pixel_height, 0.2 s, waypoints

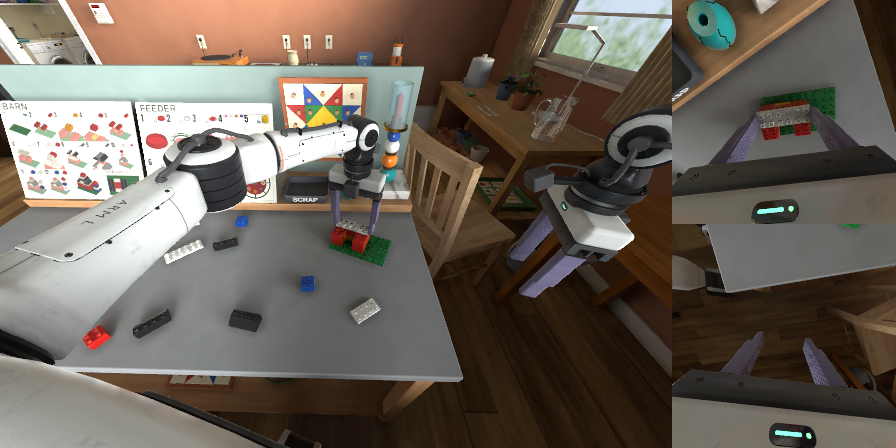R 356 365 256, 0 100 0, 31 0 95, 73. L 49 451 476, 0 100 0, 91 0 -41, 95. Base. Head 17 44. Camera 513, 0 69 73, 100 0 0

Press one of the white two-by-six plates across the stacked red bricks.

R523270147500500500500 L352227046500500500490 B500500500 E500500
